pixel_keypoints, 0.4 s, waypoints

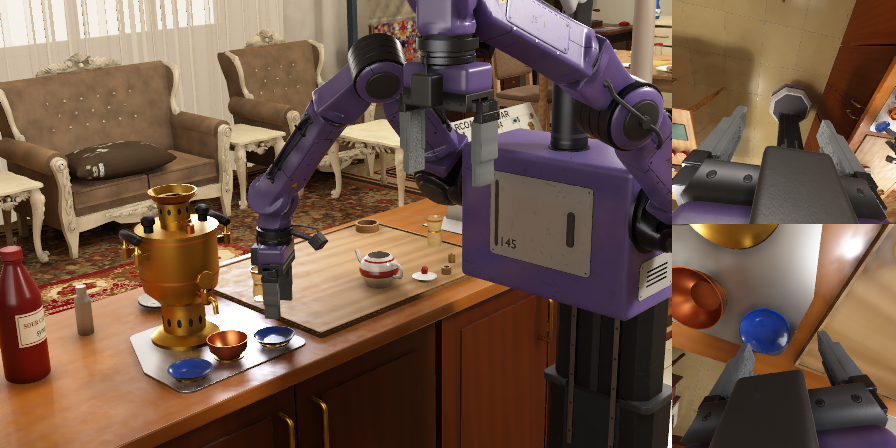R -108 150 1843, 3 96 29, 19 -30 94, 84. L 130 -66 1133, 3 96 29, -69 -19 70, 94. Base. Camera 1684, -3 -96 -29

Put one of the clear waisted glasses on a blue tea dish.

R445482546436579550462557539 L608260501573404500647425500 B500500500
